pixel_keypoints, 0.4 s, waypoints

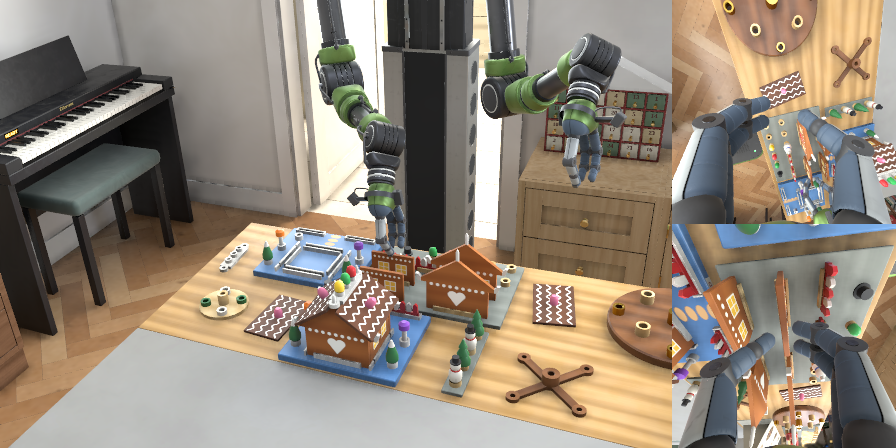R 126 48 1668, 22 89 40, 41 -46 79, 19, tips 0 -18 145, 12 17 147, -12 18 147. L 484 -94 1487, 11 95 29, -66 29 -70, 30, tips 0 24 145, 12 -23 146, -12 -24 147. Base. Camera 951, -7 -88 -48

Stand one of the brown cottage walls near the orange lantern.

R545476509551555508558539511t500500500i500500500m500500500 L740337500736432499748422501t500500500i500501500m500500500 B500500500
